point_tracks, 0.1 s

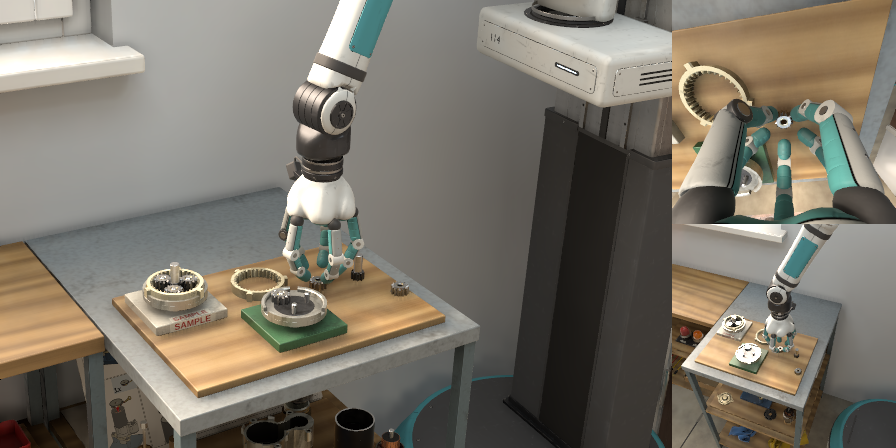R -26 64 1672, -4 90 42, 88 23 -42, 36, tips 0 -26 147, 25 -8 146, 15 21 146, -15 21 146, -25 -8 146. Camera 812, 4 -91 -42
0: (320.5, 192.1, 1.621)
1: (301.7, 261.1, 1.683)
2: (334.3, 270.5, 1.660)
3: (0.000, -0.026, 0.147)
4: (0.025, -0.008, 0.146)
5: (0.015, 0.021, 0.146)
6: (-0.015, 0.021, 0.146)
7: (-0.025, -0.008, 0.146)

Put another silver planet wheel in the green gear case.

0: (320.4, 198.3, 1.625)
1: (301.6, 267.1, 1.688)
2: (333.9, 276.6, 1.664)
